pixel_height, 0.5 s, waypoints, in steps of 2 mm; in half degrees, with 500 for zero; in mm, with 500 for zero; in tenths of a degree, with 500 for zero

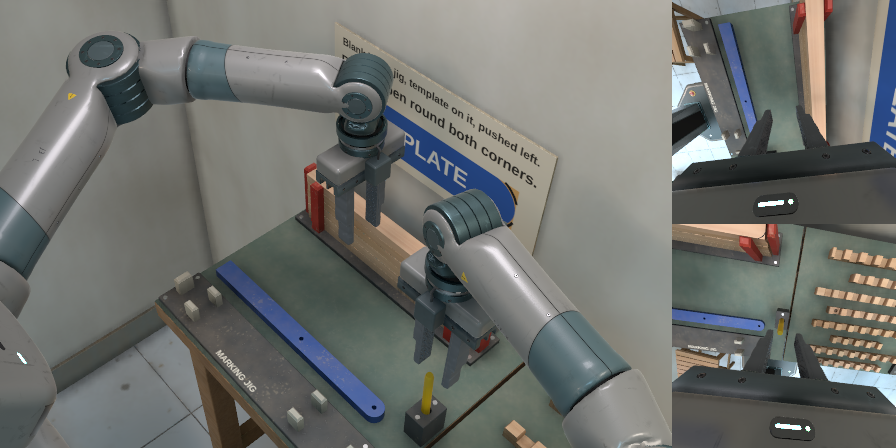R 128 882 595, -2 100 -2, 66 0 -75, 40. L 31 868 839, 0 100 1, 75 -1 66, 45. Base. Camera 1861, 0 72 70, 100 1 0

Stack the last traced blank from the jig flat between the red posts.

R449370500500500500500 L355227498499500501500 B500500500
